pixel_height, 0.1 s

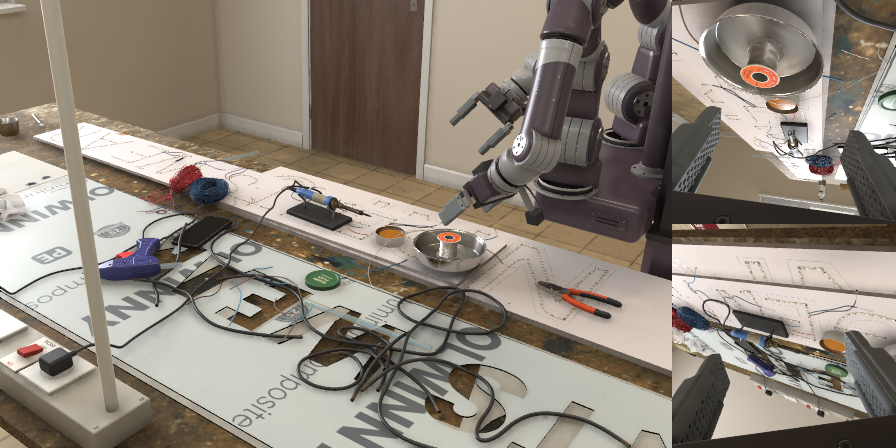R 313 539 1661, -70 70 -12, 61 50 -62, 90. L 251 571 1297, -38 74 56, -82 1 -57, 94. Camera 743, 0 42 91, 100 0 0

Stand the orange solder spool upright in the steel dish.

R468134203500500500500 L466209172500500499500
